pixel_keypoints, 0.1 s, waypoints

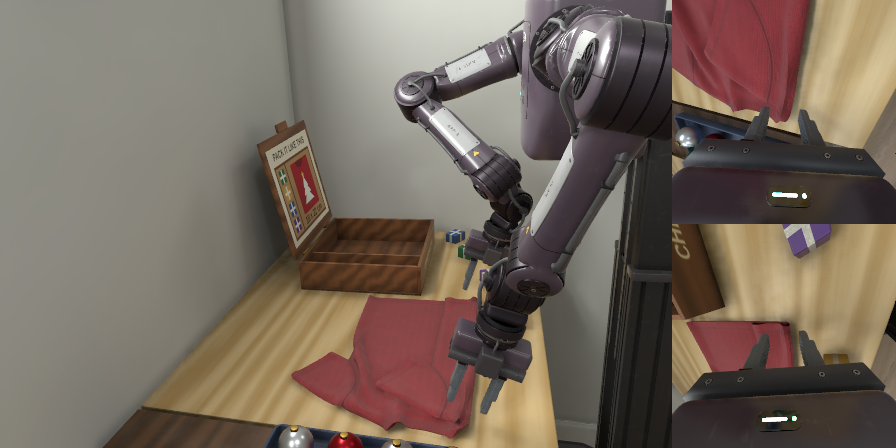R 314 140 1198, -22 89 40, 94 30 -16, 42. L 208 272 847, -22 89 41, 94 31 -16, 42. Base. Camera 604, -8 -94 -33

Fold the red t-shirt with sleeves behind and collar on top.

R643503497621575496650582492 L634635506643739499604727504 B500500500
